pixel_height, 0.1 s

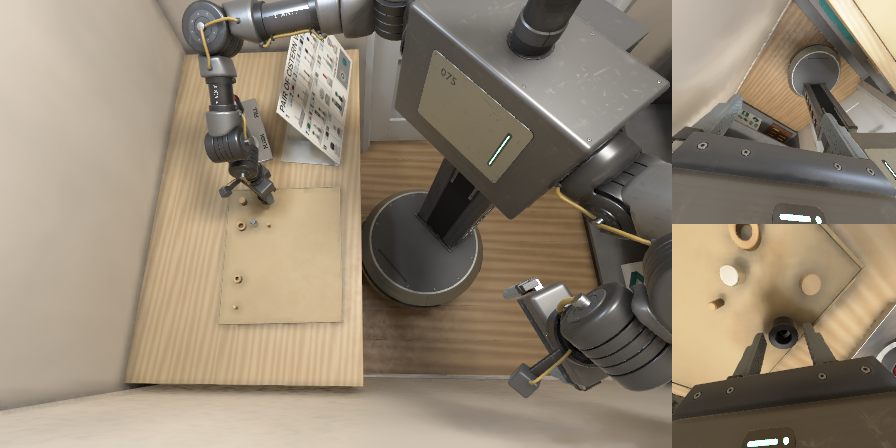R -271 1005 450, 0 100 0, -75 0 66, 53. L 263 574 30, 8 99 7, -42 -3 91, 110. Base. Camera 1045, -5 94 33, 100 5 0

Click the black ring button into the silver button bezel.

R262194040500500500474 L533330471500500500500 B500500500
